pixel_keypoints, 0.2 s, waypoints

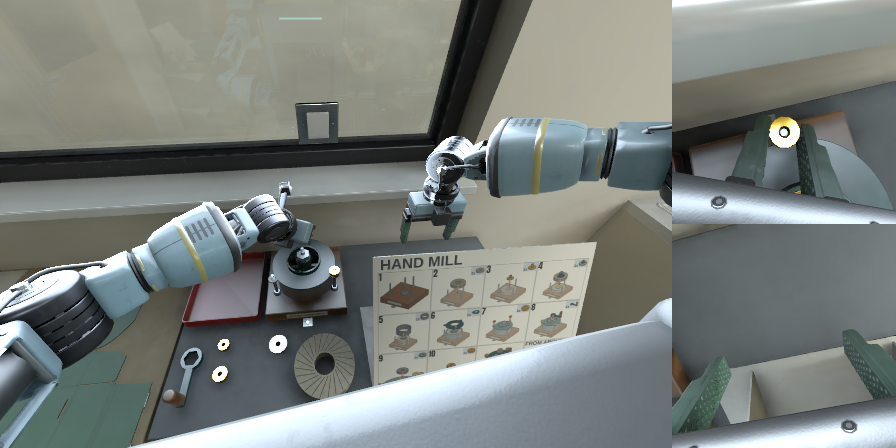R 218 29 640, 1 72 70, 100 -7 6, 97. L -90 26 701, 21 17 96, 94 25 -25, 24. Base. Head -12 45. Camera 1434, 0 -71 -71

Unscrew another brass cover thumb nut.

R600458500 L448502500472515501459511499 B500500500 E501500
